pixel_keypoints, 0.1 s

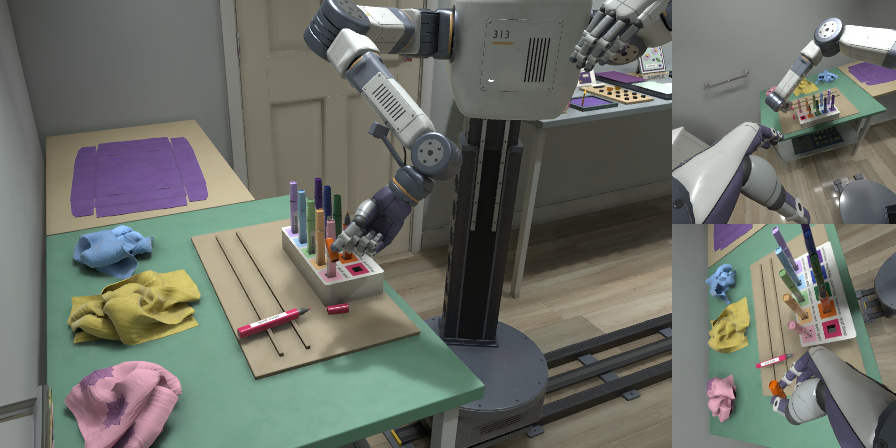R 1 41 995, -68 63 -38, -19 35 92, 4, tips 17 33 124, 16 58 126, 6 45 66, -10 42 59, -22 40 53. L 459 -298 1044, -14 69 71, 85 -29 45, 96, tips 15 12 123, 21 -106 124, 4 -106 125, -13 -107 122, -28 -104 102. Base. Camera 1456, 0 -89 -45

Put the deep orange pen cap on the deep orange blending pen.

R548446518504511528501514523t501507498i501493498m500500500r500499501l500500500 L795145500 B500500500
